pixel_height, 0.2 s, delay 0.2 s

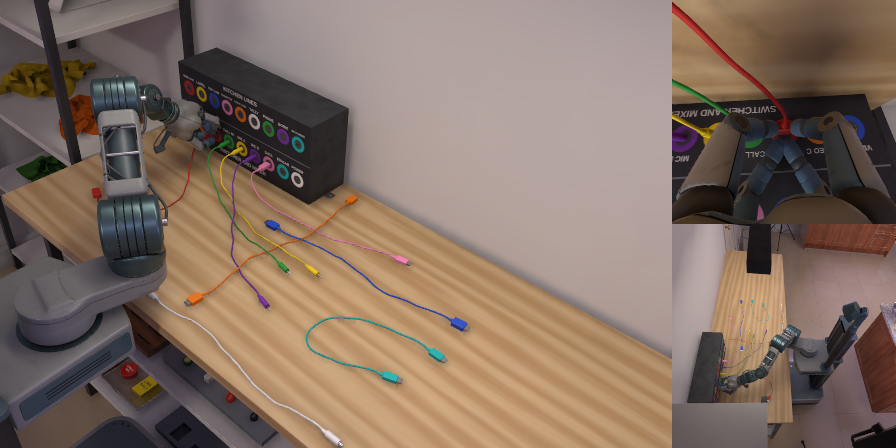R -299 948 1596, 47 66 58, -19 -57 80, 11, tips 0 -22 156, 24 0 156, 0 8 150, -9 0 150. Base. Camera 1026, 3 62 79, 100 -5 0

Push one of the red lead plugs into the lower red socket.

R207132078498500501489t501528484i454503463m500473478r527500478 B500500500
